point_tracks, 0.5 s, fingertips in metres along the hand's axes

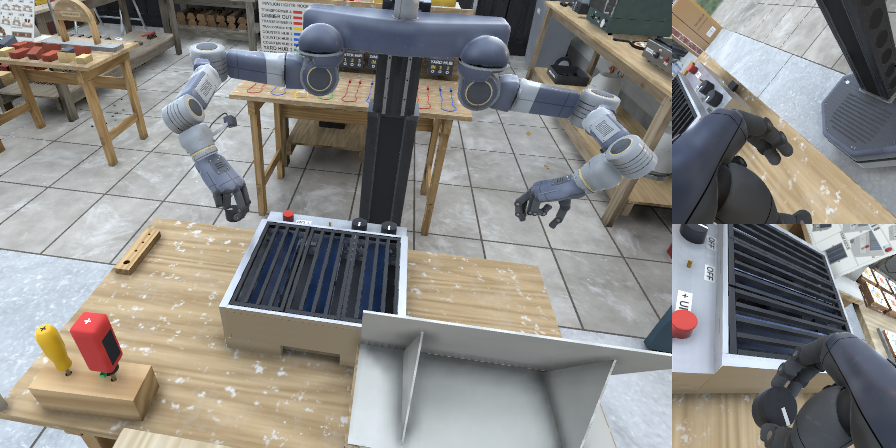R -242 -34 991, -4 80 60, 77 41 -49, 31, tips 15 23 124, 24 69 125, 5 69 125, -10 42 56, -22 42 51. L 489 -13 1014, -4 79 61, 88 31 -36, 52, tips 15 -13 124, 24 -81 125, 6 -80 125, -10 -40 66, -21 -39 60. Base. Camera 761, 4 -79 -61
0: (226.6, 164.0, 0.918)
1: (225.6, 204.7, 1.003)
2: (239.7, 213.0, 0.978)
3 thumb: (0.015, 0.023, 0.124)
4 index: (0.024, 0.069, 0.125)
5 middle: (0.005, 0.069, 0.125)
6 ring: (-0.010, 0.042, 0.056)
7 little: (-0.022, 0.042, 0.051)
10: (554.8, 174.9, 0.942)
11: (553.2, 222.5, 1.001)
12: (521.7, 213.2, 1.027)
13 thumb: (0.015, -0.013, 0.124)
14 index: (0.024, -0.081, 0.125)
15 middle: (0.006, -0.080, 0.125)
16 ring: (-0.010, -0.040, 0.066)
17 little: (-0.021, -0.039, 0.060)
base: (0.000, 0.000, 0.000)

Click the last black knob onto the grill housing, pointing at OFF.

0: (250.9, 157.1, 0.920)
1: (248.5, 200.5, 0.997)
2: (262.3, 203.7, 0.989)
3 thumb: (0.019, 0.059, 0.110)
4 index: (0.021, 0.049, 0.119)
5 middle: (0.005, 0.050, 0.118)
6 ring: (-0.011, 0.043, 0.056)
7 little: (-0.021, 0.042, 0.051)
10: (554.9, 175.0, 0.942)
11: (553.2, 222.6, 1.002)
12: (521.7, 213.3, 1.028)
14 index: (0.023, -0.081, 0.125)
